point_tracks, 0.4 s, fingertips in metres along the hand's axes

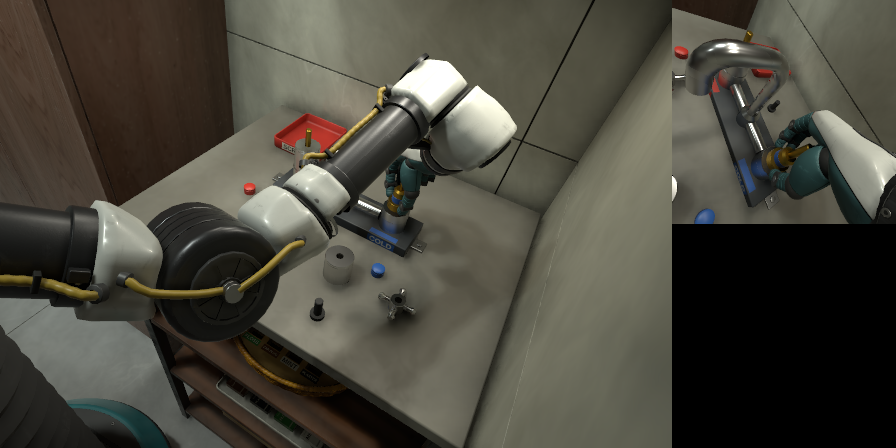R 103 -40 659, -11 70 70, -12 -71 69, 28, tips 15 25 124, 25 68 125, 6 68 126, -10 40 58, -22 40 53. Base. Camera 500, 11 -71 -70
0: (417.2, 135.0, 0.574)
1: (402.0, 208.4, 0.642)
2: (395.1, 188.6, 0.675)
3 thumb: (0.015, 0.025, 0.124)
4 index: (0.025, 0.068, 0.125)
5 middle: (0.006, 0.068, 0.126)
6 ring: (-0.010, 0.040, 0.058)
7 little: (-0.022, 0.040, 0.053)
base: (0.000, 0.000, 0.000)

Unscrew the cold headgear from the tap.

0: (416.8, 135.4, 0.573)
1: (390.9, 208.2, 0.639)
2: (404.6, 190.1, 0.675)
3 thumb: (0.015, 0.022, 0.124)
4 index: (0.025, 0.072, 0.125)
5 middle: (0.006, 0.072, 0.125)
7 little: (-0.021, 0.040, 0.053)
